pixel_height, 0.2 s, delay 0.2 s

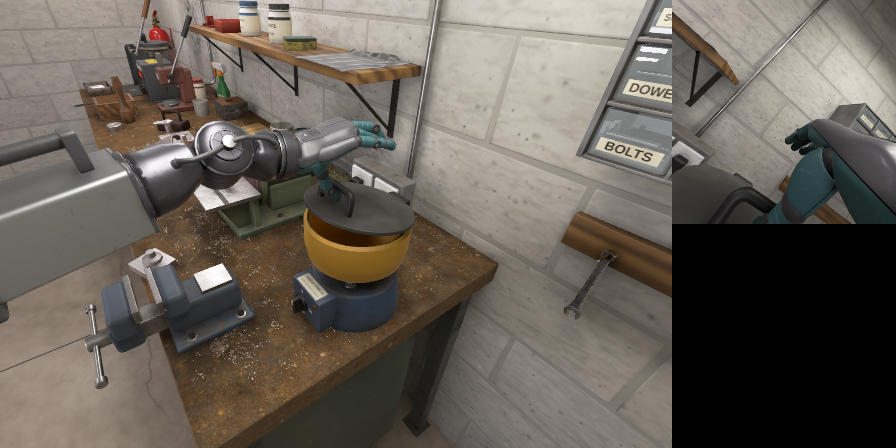R 41 238 506, 59 73 36, 62 -69 38, 93, tips 15 -10 122, 21 104 119, 4 105 123, -13 106 120, -28 102 98. Camera 546, 1 57 82, 100 -2 0

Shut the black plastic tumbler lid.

R348187275501502498500t499500501i500500500m500500500r500500500l500500500
